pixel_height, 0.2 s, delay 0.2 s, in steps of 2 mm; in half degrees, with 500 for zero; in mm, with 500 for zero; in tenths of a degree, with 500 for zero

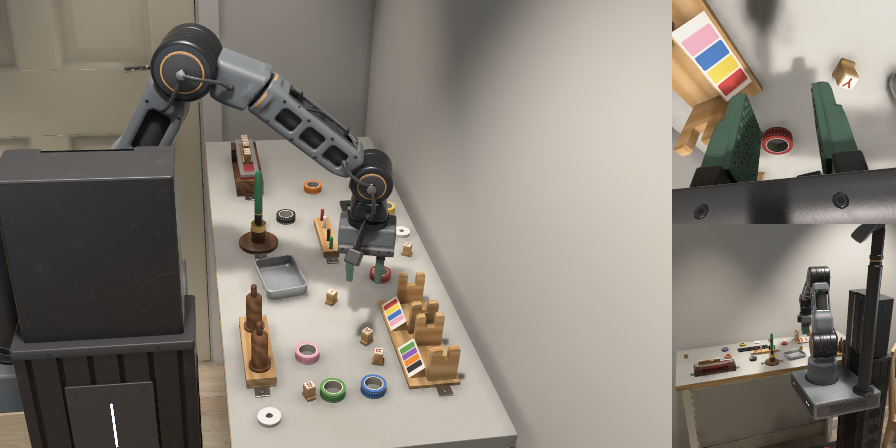R 87 783 1132, 0 100 1, -100 0 7, 38. Base. Camera 1729, 2 52 85, 100 -5 0

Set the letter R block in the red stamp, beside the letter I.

R379319460499505500500
